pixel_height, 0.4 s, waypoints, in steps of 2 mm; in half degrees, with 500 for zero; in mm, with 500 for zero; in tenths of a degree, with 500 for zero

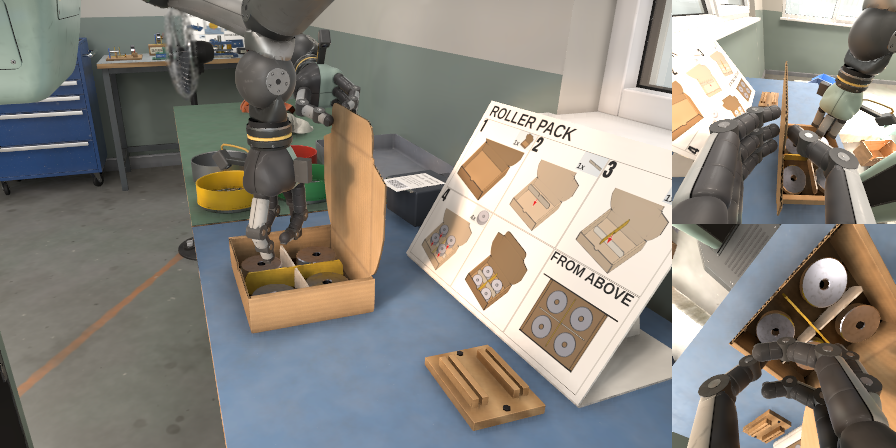R -88 331 713, 1 100 2, 39 -2 92, 71, tips 0 -26 145, 23 -18 118, 0 63 149, -23 -17 118. L -4 184 873, 27 33 -91, -96 -1 -29, 7, tips 0 13 143, 23 -13 146, 0 -13 146, -23 -14 146. Base. Camera 1234, 0 39 92, 100 1 0

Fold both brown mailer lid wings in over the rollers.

R275239455501501502478t500494500i500531523m500471499r500531523 L333117525501500495505t500504501i500499500m500498501r500499501 B500500500
